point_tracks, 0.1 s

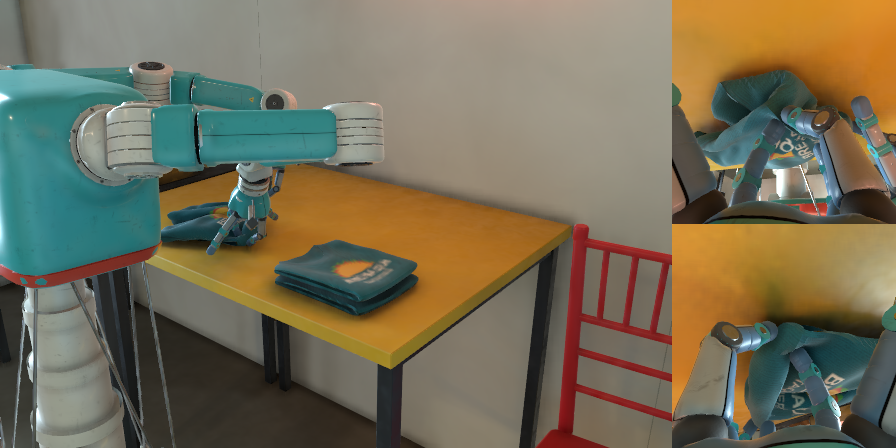R -190 26 1382, -21 76 61, -76 -52 38, 20, tips 0 -17 123, 96 0 109, 0 16 123, -92 0 112. L -173 -55 1487, -23 96 14, 97 24 -8, 1, tips 0 6 123, 94 0 109, 0 -8 121, -49 0 124. Base. Camera 534, -1 -93 -36
0: (251.3, 189.4, 1.309)
1: (250.2, 240.4, 1.374)
2: (236.6, 230.4, 1.390)
3: (0.000, -0.017, 0.123)
4: (0.096, 0.000, 0.109)
5: (0.000, 0.016, 0.123)
6: (-0.092, 0.000, 0.112)
10: (269.1, 145.9, 1.470)
11: (262.1, 199.6, 1.486)
12: (253.2, 197.4, 1.487)
13: (0.000, 0.006, 0.123)
14: (0.094, 0.000, 0.109)
15: (0.000, -0.008, 0.121)
16: (-0.049, 0.000, 0.124)
base: (0.000, 0.000, 0.000)

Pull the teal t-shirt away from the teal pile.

0: (251.3, 189.6, 1.309)
1: (250.3, 240.7, 1.375)
2: (236.6, 230.6, 1.390)
3: (0.000, -0.017, 0.124)
4: (0.097, 0.000, 0.108)
5: (0.000, 0.017, 0.123)
6: (-0.098, 0.000, 0.107)
10: (269.1, 145.8, 1.470)
11: (261.9, 199.6, 1.486)
12: (253.3, 197.4, 1.487)
13: (0.000, 0.003, 0.122)
14: (0.096, 0.000, 0.107)
15: (0.000, -0.003, 0.119)
16: (-0.048, 0.000, 0.123)
